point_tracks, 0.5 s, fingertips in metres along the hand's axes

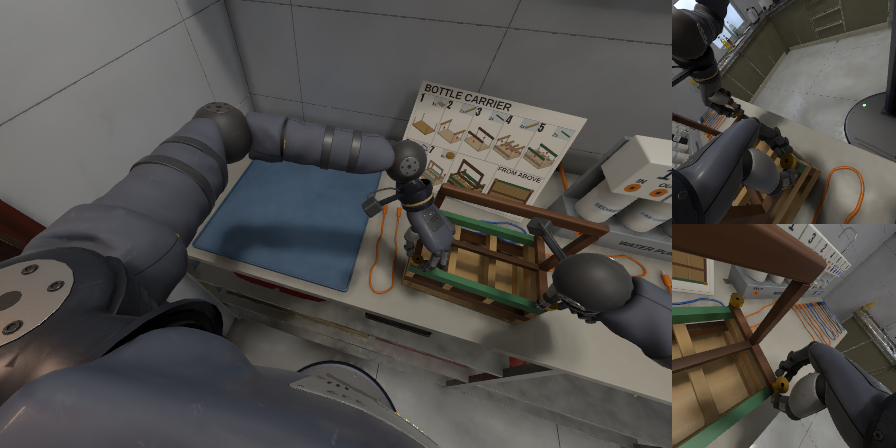R 424 156 509, 0 57 82, 98 -16 11, 22, tips 15 28 124, 24 65 126, 6 64 125, -10 43 55, -22 42 51. L 179 75 563, 0 57 82, -67 -61 43, 22, tips 15 -27 125, 24 -64 126, 7 -65 125, -10 -42 56, -22 -42 51. Base. Head 25 55. Camera 643, 0 -57 -82
0: (601.4, 277.9, 0.410)
1: (540.5, 304.0, 0.507)
2: (559.5, 299.9, 0.511)
3 thumb: (0.015, 0.028, 0.124)
4 index: (0.024, 0.065, 0.126)
5 middle: (0.006, 0.064, 0.125)
6 ring: (-0.010, 0.043, 0.055)
7 little: (-0.022, 0.042, 0.051)
10: (434.7, 226.3, 0.465)
11: (409.4, 250.9, 0.572)
12: (425.0, 263.9, 0.554)
13 thumb: (0.015, -0.027, 0.125)
14 index: (0.024, -0.064, 0.126)
15 middle: (0.007, -0.065, 0.125)
16 ring: (-0.010, -0.042, 0.056)
17 little: (-0.022, -0.042, 0.051)
base: (0.000, 0.000, 0.000)
head: (0.429, 0.961)

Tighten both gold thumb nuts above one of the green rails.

0: (601.8, 278.2, 0.410)
1: (546.9, 312.5, 0.497)
2: (553.8, 292.6, 0.519)
3 thumb: (0.015, 0.024, 0.124)
4 index: (0.023, 0.070, 0.125)
5 middle: (0.006, 0.069, 0.125)
6 ring: (-0.010, 0.041, 0.062)
7 little: (-0.021, 0.040, 0.057)
10: (433.9, 226.7, 0.465)
11: (404.5, 256.1, 0.565)
12: (428.2, 259.1, 0.561)
13 thumb: (0.015, -0.024, 0.125)
14 index: (0.024, -0.070, 0.126)
15 middle: (0.007, -0.069, 0.125)
16 ring: (-0.010, -0.040, 0.062)
17 little: (-0.021, -0.039, 0.057)
head: (0.431, 0.959)
